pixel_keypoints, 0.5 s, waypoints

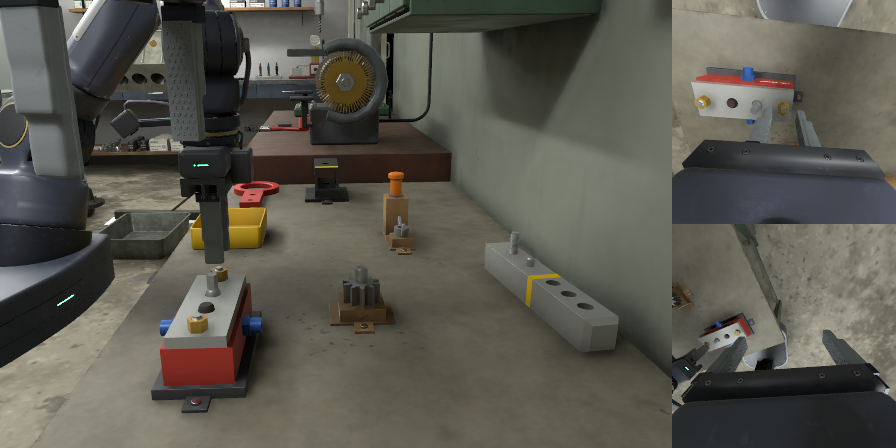R -114 -51 315, 1 96 29, -26 28 -93, 110. L -138 26 651, 1 96 29, -4 -29 96, 34. Camera 313, -1 -96 -28

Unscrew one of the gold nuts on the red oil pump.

R272085500355346500215392500 L375414510385553505379575515
